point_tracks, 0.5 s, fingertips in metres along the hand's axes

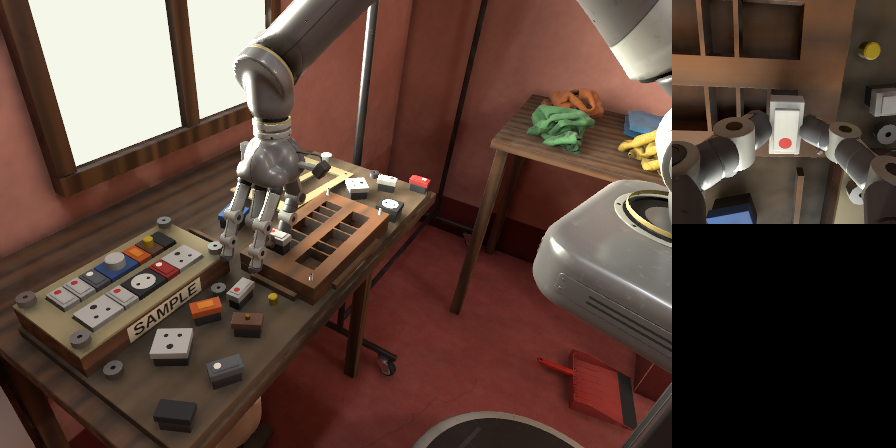R -104 12 800, -2 87 49, -52 41 -75, 18, tips 0 -21 175, 30 95 177, 0 21 177, -30 95 177. Camera 566, 7 -82 -57
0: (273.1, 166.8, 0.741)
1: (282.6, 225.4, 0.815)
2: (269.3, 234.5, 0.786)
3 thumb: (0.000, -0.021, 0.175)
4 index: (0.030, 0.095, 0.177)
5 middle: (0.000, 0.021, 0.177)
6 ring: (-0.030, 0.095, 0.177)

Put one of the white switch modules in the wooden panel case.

0: (275.7, 171.4, 0.743)
1: (279.7, 230.2, 0.813)
2: (271.5, 235.9, 0.796)
3 thumb: (0.000, -0.003, 0.168)
5 middle: (0.000, -0.007, 0.165)
